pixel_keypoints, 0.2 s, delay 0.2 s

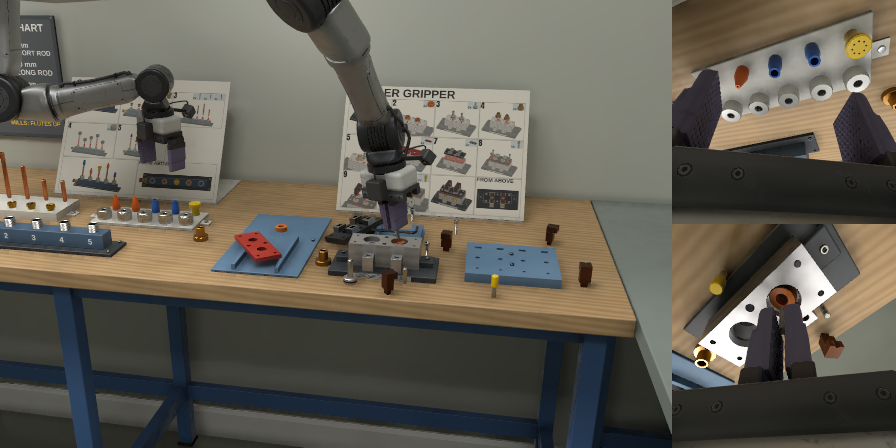R 110 -5 1352, 18 92 34, 74 11 -67, 7. L -389 -141 1635, 0 93 36, 76 23 -61, 94. Base. Camera 573, 0 -93 -36

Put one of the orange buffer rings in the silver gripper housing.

R550406513554499504563500507 L322325500 B500500500
